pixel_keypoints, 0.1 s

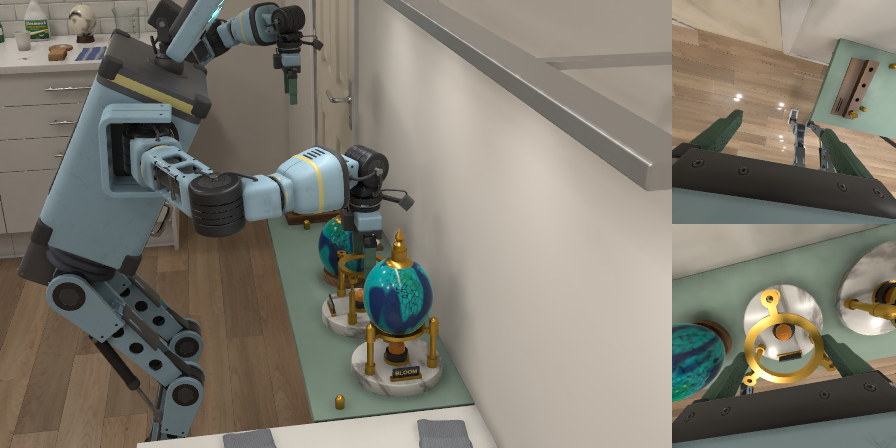R 57 78 1693, 0 92 40, 18 40 -90, 101. L -127 -364 2324, 1 91 41, 17 40 -90, 110. Base. Camera 1694, -1 -91 -41

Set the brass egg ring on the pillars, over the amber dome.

R527475501521538498532574504 L453242500 B500500500
